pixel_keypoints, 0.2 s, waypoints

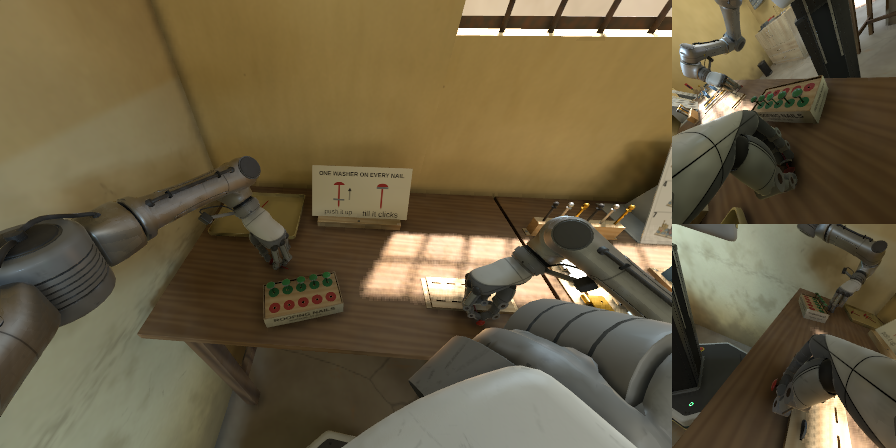R 320 209 566, -3 89 45, -100 -6 7, 0, tips 19 45 122, 19 57 123, 7 48 70, -11 45 61. L -170 99 684, 0 72 69, -86 -35 36, 19, tips 15 -32 134, 26 -66 136, 7 -69 136, -11 -43 71. Base. Head -34 43. Camera 1387, 0 -73 -68

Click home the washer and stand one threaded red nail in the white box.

R656569510t500506497i500497499m500500500r500500500 L428506500432550498441556503t501495500i500507500m500505500r500500500 B500500500
